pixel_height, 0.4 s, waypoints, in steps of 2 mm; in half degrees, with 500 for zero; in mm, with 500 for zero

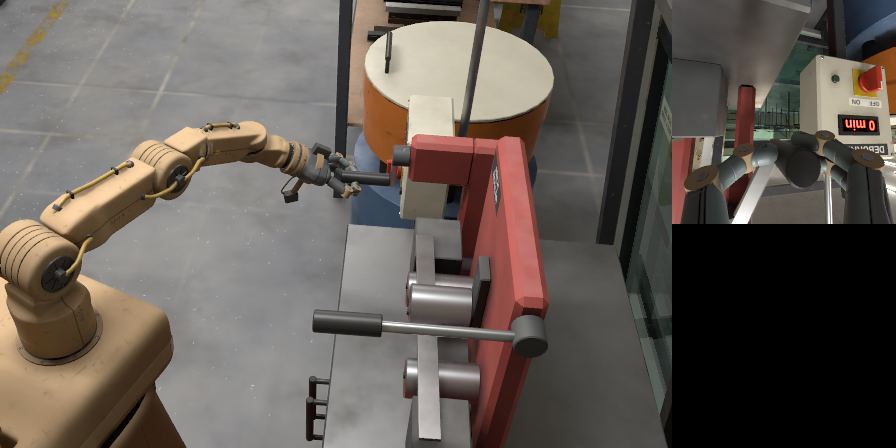R 66 912 1116, 85 50 15, -20 6 98, 14, tips 0 -12 107, 10 12 109, -10 20 110. Camera 1891, 2 67 74, 100 -3 0

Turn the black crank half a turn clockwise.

R357193488470498499486t500511495i500490494m500482490
